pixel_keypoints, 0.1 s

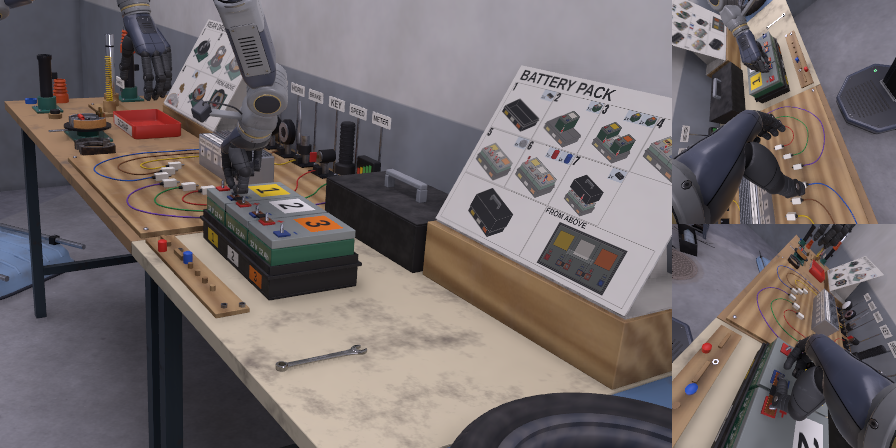R -181 -57 1439, -5 94 33, -41 -32 86, 8, tips 17 31 106, 18 64 108, 6 43 74, -10 40 66, -22 39 60. L -409 -288 1643, -24 84 48, -68 -50 54, 85, tips 15 3 124, 21 -97 125, 4 -97 125, -12 -98 122, -27 -94 107. Base. Camera 534, 6 -94 -32

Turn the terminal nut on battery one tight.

R399355500405455502392449499t500500500i500500500m500500500l500500500 L309207499287274500317307498t500500499i500500500m500500500r500500500l499497499 B500500500
